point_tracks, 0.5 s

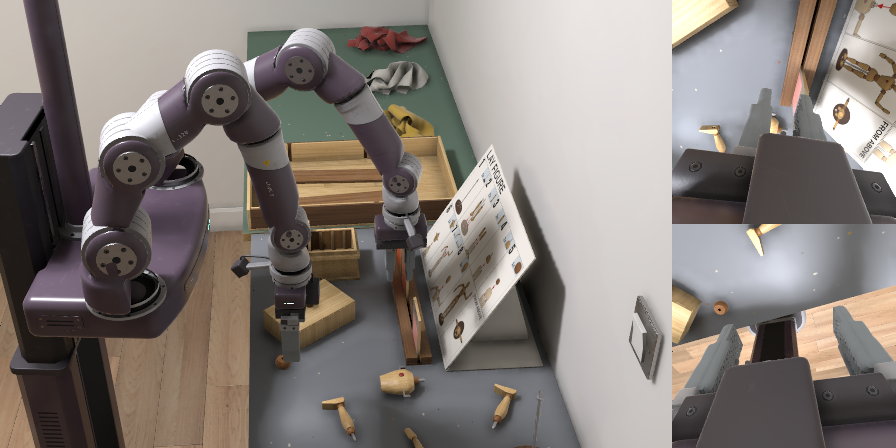R -72 191 1704, 1 83 56, -5 56 -83, 94. L 123 94 1918, 1 82 57, 100 -4 4, 26. Base. Camera 2114, -2 -83 -56
0: (290.4, 278.1, 1.638)
1: (296.0, 312.8, 1.752)
2: (290.3, 355.8, 1.657)
10: (399.9, 220.2, 1.850)
11: (410.0, 270.6, 1.919)
12: (386.5, 271.6, 1.917)
base: (0.000, 0.000, 0.000)

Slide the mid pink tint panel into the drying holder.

0: (290.6, 278.4, 1.637)
1: (296.0, 313.0, 1.751)
2: (290.4, 356.0, 1.657)
10: (418.9, 241.3, 1.825)
11: (428.9, 291.8, 1.893)
12: (405.1, 293.0, 1.891)
